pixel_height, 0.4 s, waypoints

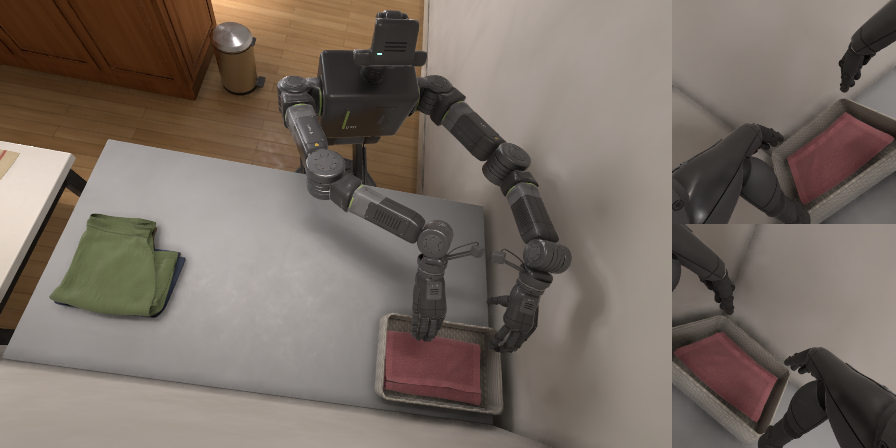R 326 813 94, 5 98 -18, 3 -18 -98, 96, tips 15 -12 123, 21 106 124, 4 106 125, -13 107 122, -28 104 102. L 503 812 69, -8 98 -18, 21 19 96, 96, tips 16 12 123, 21 -106 124, 4 -106 126, -13 -107 122, -28 -102 103. Base. Camera 1039, 11 92 37, 99 -12 0

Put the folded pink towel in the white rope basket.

R424309229499500500500t500501500i500500500m500500500r500500500l501500500 L491320230499500500500t500500501i500500500m500500500r500500500l499498498 B407500499
